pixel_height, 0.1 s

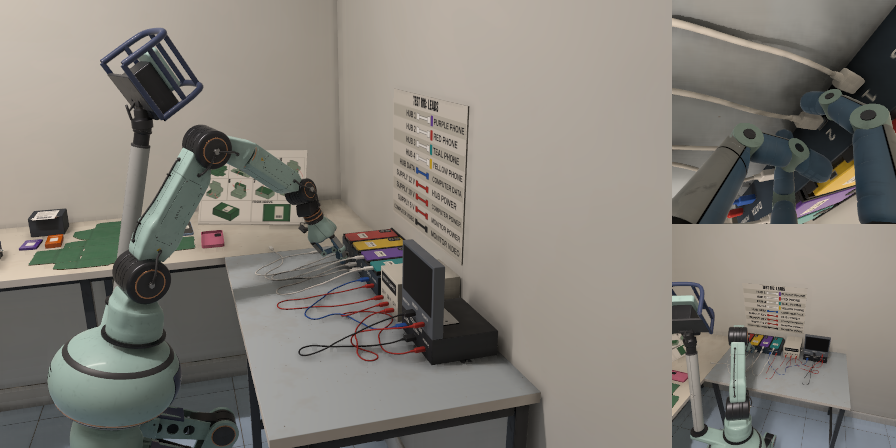R -15 685 1807, 40 91 11, 88 -42 22, 36, tips 0 28 103, 22 12 146, -22 13 146. Base. Camera 710, -1 30 95, 100 2 0

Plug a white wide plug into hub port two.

R335259025500500500491t500500499i491495500m509495500 B500500500
